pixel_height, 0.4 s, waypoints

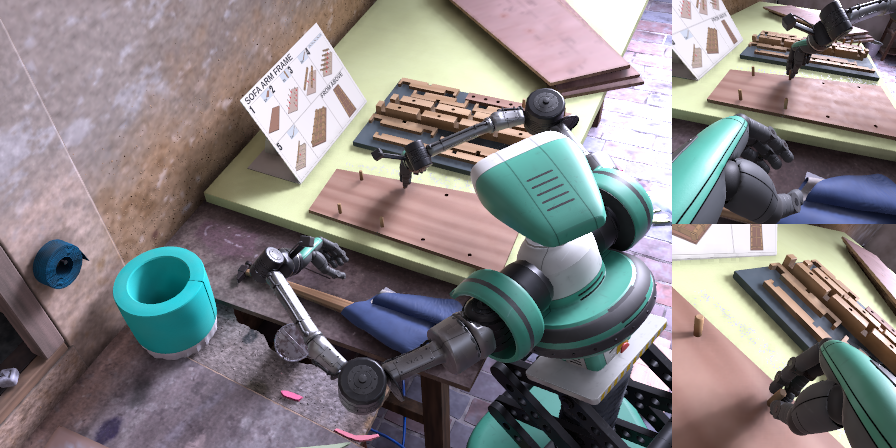R 30 1366 1481, -15 99 5, 11 -3 99, 0, tips 15 39 125, 24 58 127, 6 50 125, -10 42 59, -21 40 53. L -142 1273 1105, 66 75 -4, -4 -1 -100, 31, tips 15 -24 124, 22 -70 126, 4 -70 125, -13 -71 121, -27 -72 109. Base. Camera 1445, -9 71 70, 99 12 0

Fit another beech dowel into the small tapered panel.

R405180080500500500515t500490500i499508499m500514500r500500502l500500502 L340266172500500500501t500500500m500500500r500499500l500500500 B500500500
